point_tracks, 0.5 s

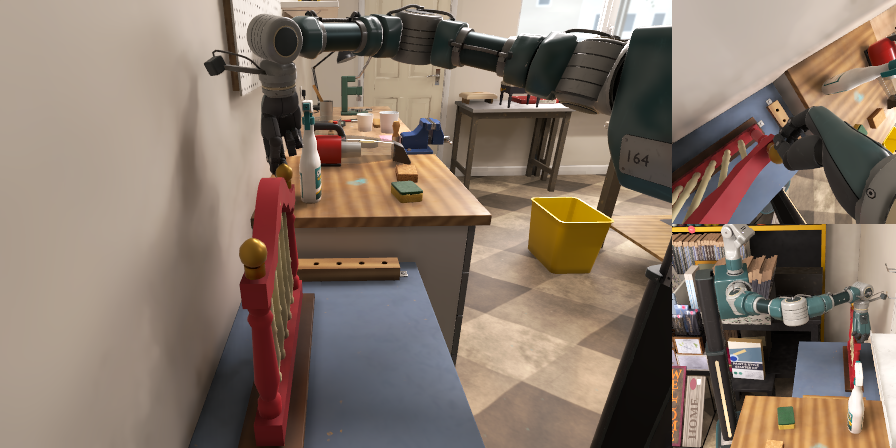R -99 -101 741, 22 97 -1, -27 7 96, 0, tips 30 55 114, 23 59 124, 5 58 123, -10 43 56, -22 42 51. Base. Camera 1295, -1 -91 -41
0: (267.5, 106.3, 0.743)
1: (282.5, 167.6, 0.732)
2: (281.0, 169.8, 0.751)
3: (0.030, 0.055, 0.114)
4: (0.023, 0.059, 0.124)
5: (0.005, 0.058, 0.123)
6: (-0.010, 0.043, 0.056)
7: (-0.022, 0.042, 0.051)
base: (0.000, 0.000, 0.000)

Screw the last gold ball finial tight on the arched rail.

0: (267.5, 105.4, 0.737)
1: (285.2, 163.4, 0.699)
2: (279.4, 172.3, 0.770)
3: (0.015, 0.010, 0.124)
4: (0.024, 0.081, 0.125)
5: (0.006, 0.083, 0.125)
6: (-0.010, 0.040, 0.064)
7: (-0.021, 0.040, 0.056)
base: (0.000, 0.000, 0.001)
